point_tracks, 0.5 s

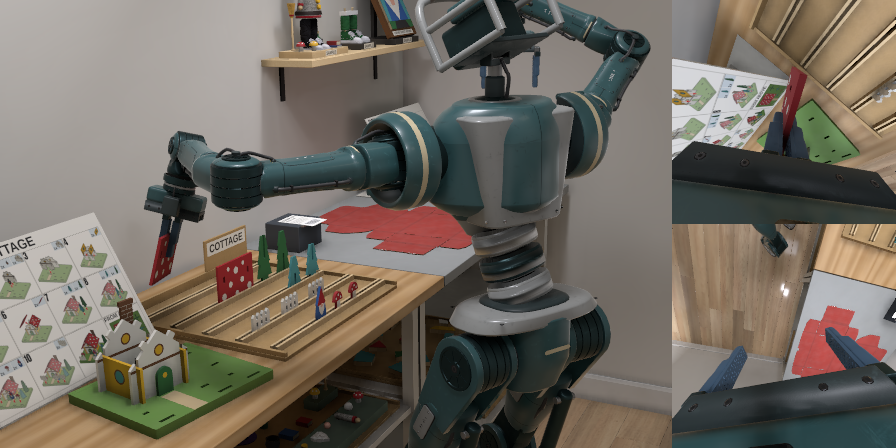R 417 -340 2184, 4 96 27, -100 1 8, 110. L -339 52 1813, -23 96 15, 97 24 -7, 6. Base. Camera 1510, -3 -97 -26
0: (509.0, 30.9, 2.152)
1: (535.6, 81.0, 2.178)
2: (480.9, 82.5, 2.189)
10: (177.5, 191.0, 1.794)
11: (171.4, 250.6, 1.812)
12: (159.1, 247.5, 1.814)
base: (0.000, 0.000, 0.000)

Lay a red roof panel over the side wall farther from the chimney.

0: (509.0, 30.9, 2.152)
1: (535.7, 81.1, 2.178)
2: (480.9, 82.5, 2.189)
10: (167.2, 189.5, 1.716)
11: (148.3, 250.2, 1.717)
12: (138.2, 246.5, 1.712)
